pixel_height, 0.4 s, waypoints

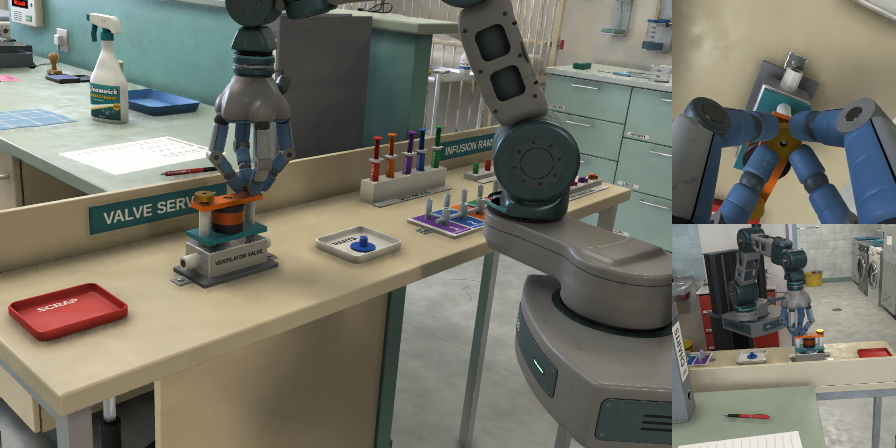R -108 307 1059, 0 100 0, 39 0 -92, 19, tips 0 -18 155, 18 0 156, 0 19 156, -19 0 156. Base. Camera 439, 2 33 94, 100 -6 0

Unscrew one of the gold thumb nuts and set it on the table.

R249178137500511500514t500490500i510500500m500509500r490500500 B500500500
